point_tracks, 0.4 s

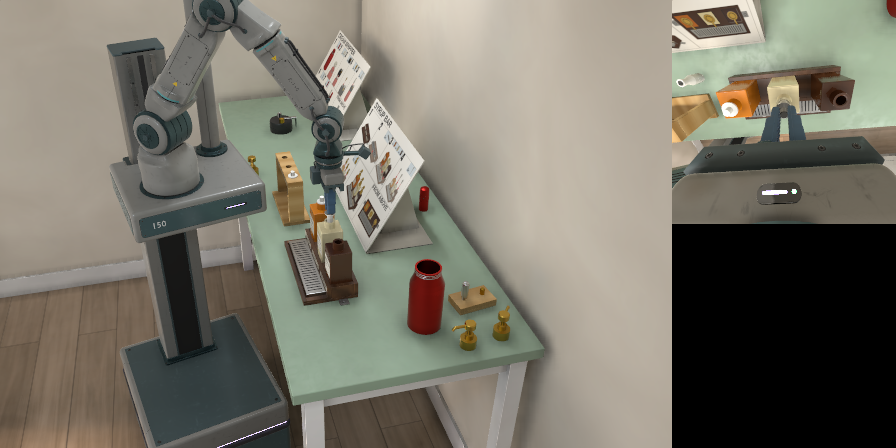R -14 -43 1692, 2 83 55, 23 53 -81, 11. Base. Camera 1077, -1 -84 -55
0: (328.0, 163.1, 1.626)
1: (327.8, 202.6, 1.704)
2: (330.6, 208.9, 1.679)
base: (0.000, 0.000, 0.000)

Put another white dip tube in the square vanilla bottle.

0: (328.0, 170.9, 1.636)
1: (328.3, 210.9, 1.710)
2: (330.1, 215.0, 1.694)
